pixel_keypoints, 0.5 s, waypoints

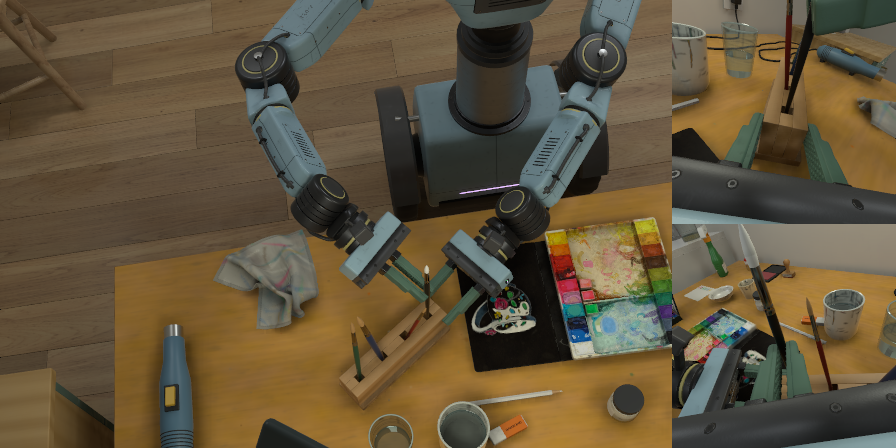R 134 103 1357, 76 65 0, -62 73 -30, 7. L 167 137 1448, -68 74 -1, -68 -62 40, 44. Camera 1418, -11 -45 -89

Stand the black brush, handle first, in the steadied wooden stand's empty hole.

R527528508589595507582610509 L649542500587605499613639501
